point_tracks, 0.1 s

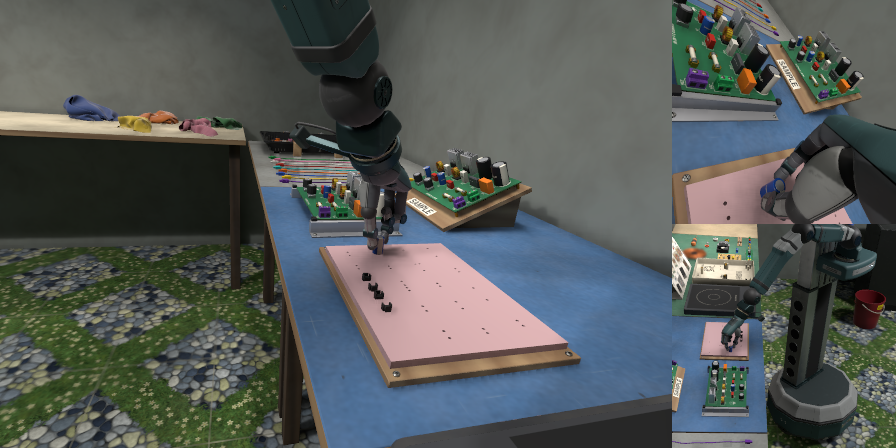R 64 20 577, -8 93 35, 64 -22 73, 6, tips 15 32 125, 15 62 126, 7 44 74. Base. Camera 1044, 8 -94 -33
0: (388.5, 156.9, 0.534)
1: (373.0, 238.6, 0.567)
2: (382.8, 234.2, 0.586)
3: (0.015, 0.032, 0.125)
4: (0.015, 0.062, 0.126)
5: (0.007, 0.044, 0.074)
base: (0.000, 0.000, 0.000)

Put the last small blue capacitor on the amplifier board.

0: (388.5, 156.8, 0.534)
1: (374.3, 238.0, 0.569)
2: (381.7, 234.7, 0.584)
3: (0.015, 0.037, 0.125)
4: (0.016, 0.055, 0.126)
